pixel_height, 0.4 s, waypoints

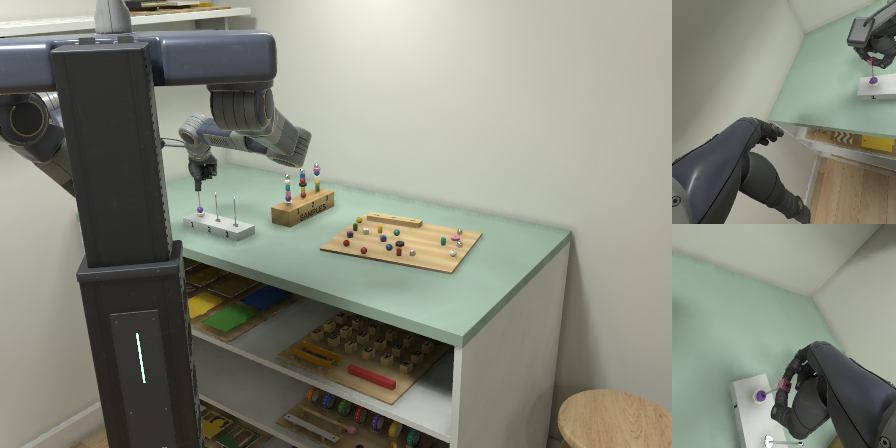R -405 574 1788, 0 100 4, -15 -4 99, 3, tips 19 33 106, 18 58 108, 7 44 65, -10 42 58, -22 41 52. L -642 465 1595, 0 100 0, 17 0 -99, 96, tips 15 12 123, 21 -106 124, 4 -106 125, -13 -107 122, -28 -104 102. Base. Camera 683, -1 36 93, 100 2 0

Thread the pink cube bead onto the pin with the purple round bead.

R199193098500500500497t500502499i501495498m500500500r500499501l500500500 L087174218500500500500 B500500500
